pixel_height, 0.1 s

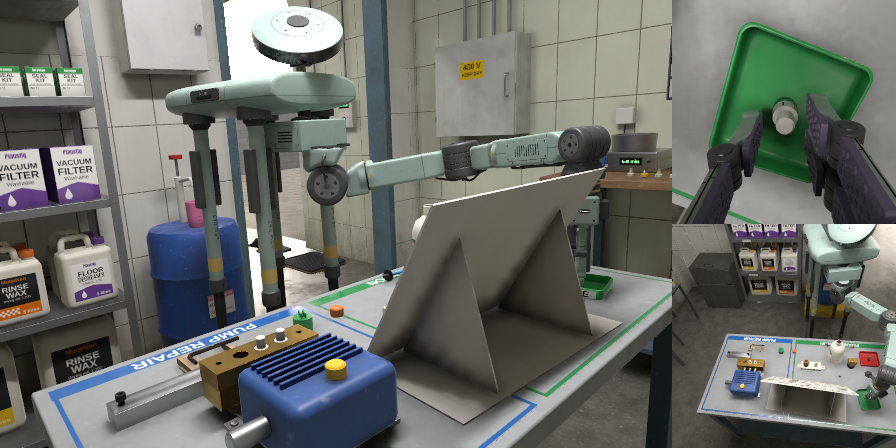R 477 309 940, 0 100 0, 34 0 94, 30. Base. Camera 361, -1 20 98, 100 6 0

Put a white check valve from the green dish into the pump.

R578267046500500500500 B500500500
